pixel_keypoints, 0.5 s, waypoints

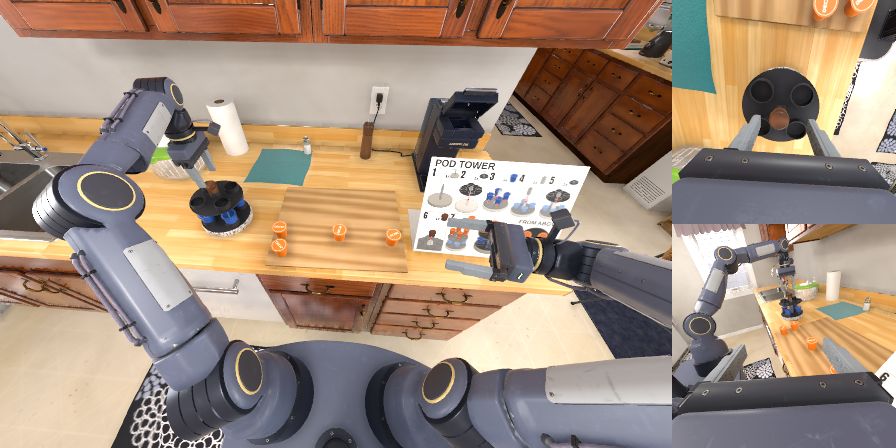R 244 38 466, -93 -14 35, 35 -68 65, 110. L -389 -146 672, 1 62 79, -4 78 -62, 66. Base. Camera 1548, 0 -63 -77

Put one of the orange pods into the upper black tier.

R685542500615563500615494500 L374415478400474500392447484 B500500500
